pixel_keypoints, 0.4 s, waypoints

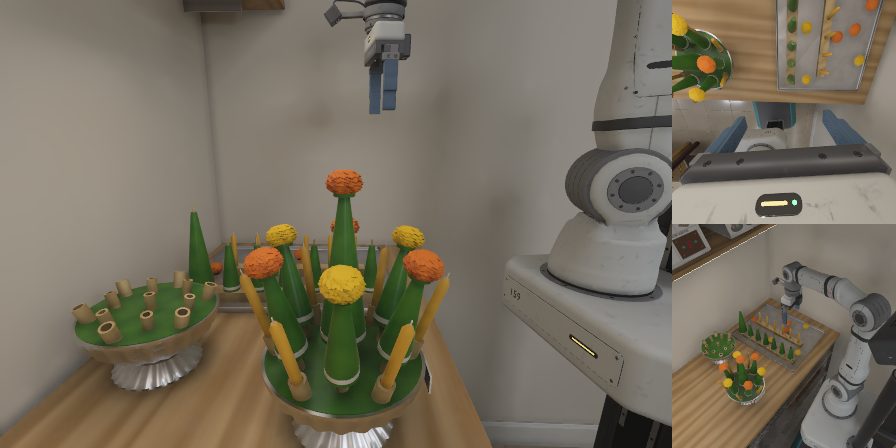R 81 -213 611, 0 97 26, -8 -26 96, 110. Base. Camera 1156, 0 -96 -26

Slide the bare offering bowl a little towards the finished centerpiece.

R550206489556313490540322491 B541502430
